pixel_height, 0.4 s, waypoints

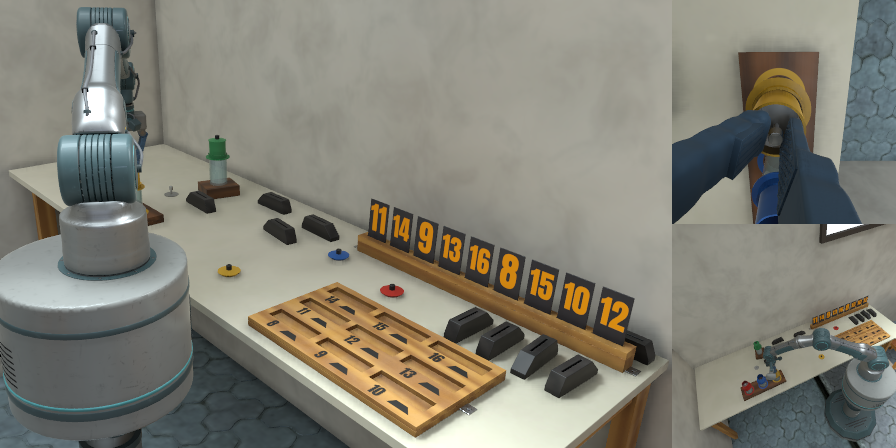R -567 575 1824, 0 100 0, -90 0 -43, 14. Base. Camera 740, 1 37 93, 100 -3 0

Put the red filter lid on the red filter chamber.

R125162171500500500542 B500500500
